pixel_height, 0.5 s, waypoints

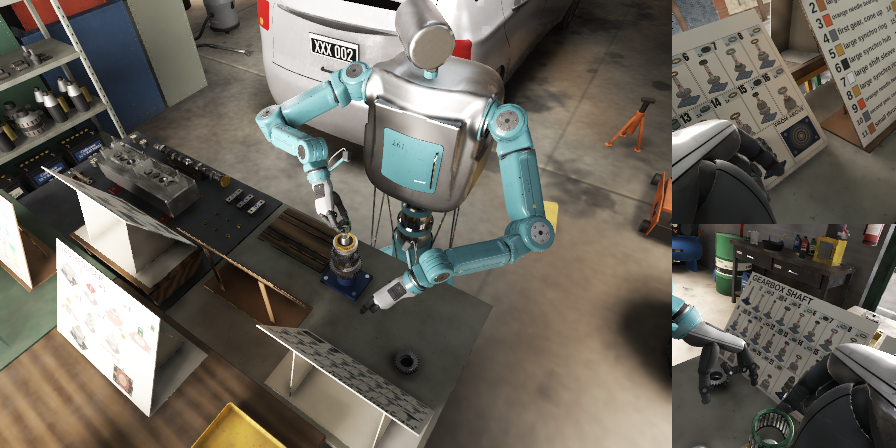R -15 829 758, 48 87 -13, -26 0 -97, 17, tips 16 24 124, 16 68 125, 7 45 63. L 70 973 594, -27 91 33, 77 0 64, 55, tips 16 1 125, 15 -95 126, 6 -43 74. Base. Camera 1105, -3 74 68, 100 4 0

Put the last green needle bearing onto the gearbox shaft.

R342232236500500500485t503526492i503474491m500500500 L375300132500500500501t500500500i500500500m500500500 B500500500
